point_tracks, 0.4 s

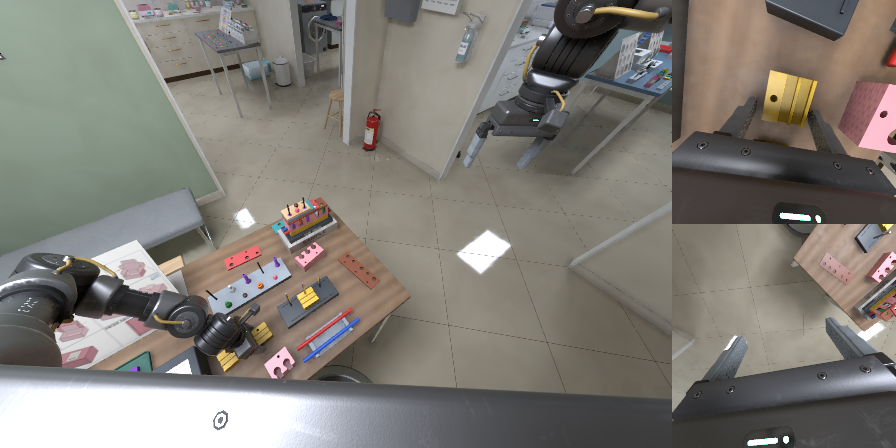R 358 -139 500, 0 62 78, -100 -3 3, 110. L -261 372 727, 15 50 85, 65 59 -47, 73. Base. Camera 1621, 0 -62 -78
0: (532.1, 105.2, 0.406)
1: (524.8, 161.4, 0.499)
2: (465.6, 160.0, 0.502)
10: (234.8, 335.0, 0.625)
11: (261.7, 350.0, 0.705)
12: (247.9, 326.2, 0.749)
base: (0.000, 0.000, 0.000)

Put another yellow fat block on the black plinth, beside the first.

0: (532.1, 105.2, 0.407)
1: (524.8, 161.4, 0.499)
2: (465.6, 160.0, 0.502)
10: (234.9, 335.0, 0.625)
11: (259.4, 346.0, 0.712)
12: (250.0, 329.9, 0.742)
